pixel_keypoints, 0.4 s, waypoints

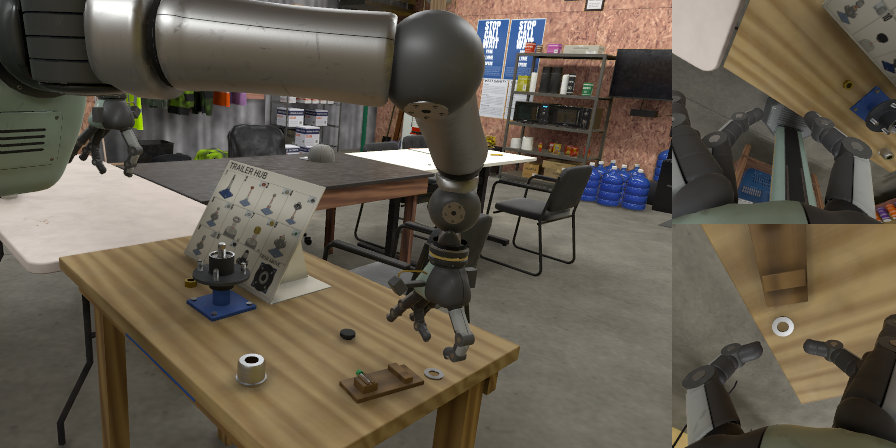R 162 200 850, -7 96 26, -43 -27 86, 43, tips 0 -32 130, 23 103 129, 0 28 131, -23 99 132. L -484 -123 1152, -6 96 26, 96 13 -26, 47, tips 0 33 145, 23 -102 129, 0 -32 147, -23 -102 129. Base. Camera 459, 6 -96 -27

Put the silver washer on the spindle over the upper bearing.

R603620514606734517585707511t500501499i500500500m500500500r500501498 L277332500294417499266412501t500500500i500500500m500500500r500500500 B500500500
